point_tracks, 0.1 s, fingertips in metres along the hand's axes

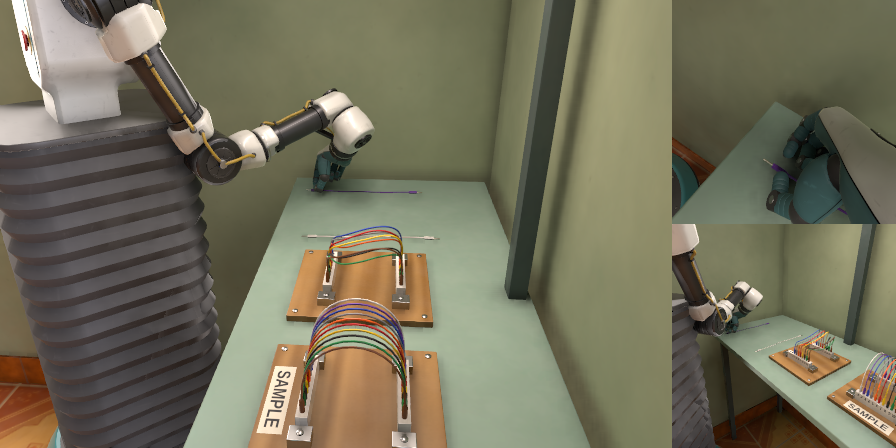R -50 -85 1368, -34 86 38, -9 -43 90, 8, tips 18 30 106, 18 63 108, 6 43 74, -10 40 66, -21 39 59. Base. Camera 513, -1 -90 -44
0: (330.8, 143.4, 1.323)
1: (314.8, 190.5, 1.356)
2: (314.1, 186.2, 1.381)
3 thumb: (0.018, 0.030, 0.106)
4 index: (0.018, 0.063, 0.108)
5 middle: (0.006, 0.043, 0.074)
6 ring: (-0.010, 0.040, 0.066)
7 little: (-0.021, 0.039, 0.059)
base: (0.000, 0.000, 0.000)

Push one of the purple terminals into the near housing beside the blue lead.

0: (330.0, 147.6, 1.327)
1: (314.1, 194.5, 1.360)
2: (313.5, 190.1, 1.385)
3 thumb: (0.017, 0.030, 0.106)
4 index: (0.018, 0.064, 0.108)
